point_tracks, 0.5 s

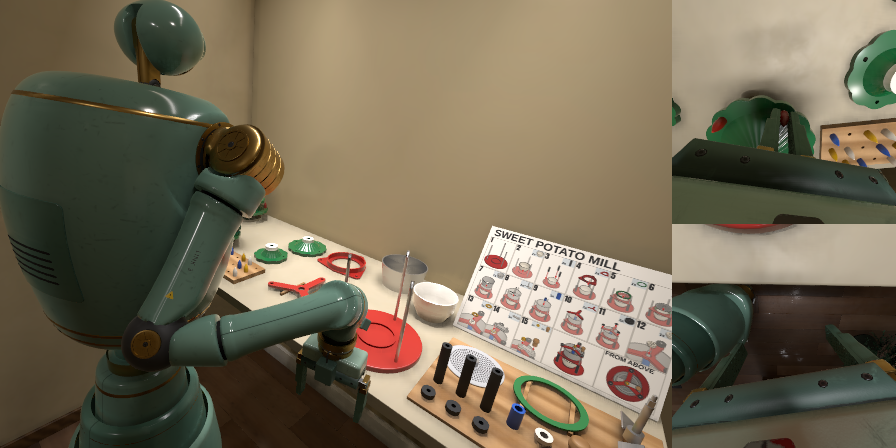R -14 334 611, -11 94 32, 90 23 -37, 110. L -374 6 1218, -11 94 31, 51 32 -80, 12. Base. Camera 508, 11 -94 -32
0: (334.6, 346.7, 0.573)
1: (298.0, 384.3, 0.635)
2: (359.1, 413.9, 0.587)
10: (236.7, 193.9, 1.181)
11: (237.4, 226.1, 1.205)
12: (235.2, 223.3, 1.231)
base: (0.000, 0.000, 0.000)

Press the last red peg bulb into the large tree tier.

0: (334.5, 346.6, 0.573)
1: (298.0, 384.2, 0.635)
2: (359.1, 413.8, 0.587)
10: (236.6, 197.3, 1.184)
11: (236.9, 228.7, 1.214)
12: (235.5, 227.0, 1.230)
